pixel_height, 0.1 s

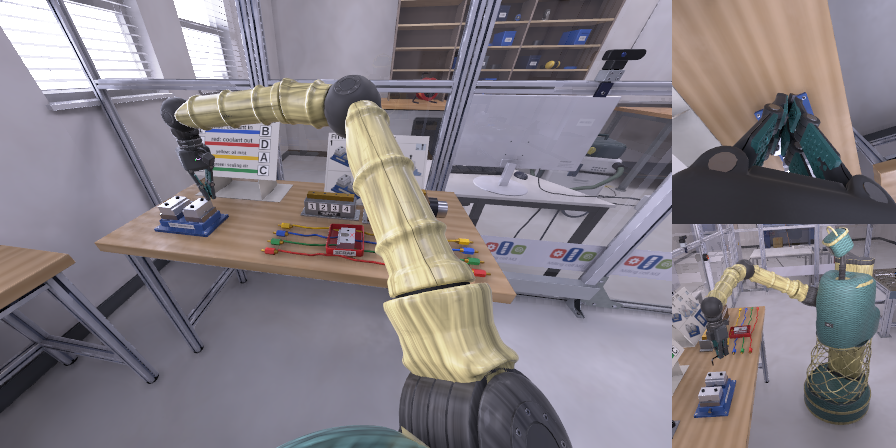R -420 326 667, 0 100 0, -76 0 -65, 5. Base. Head -42 34. Camera 480, 0 56 83, 100 0 0

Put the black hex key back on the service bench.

R221192152499458500495 B500500500
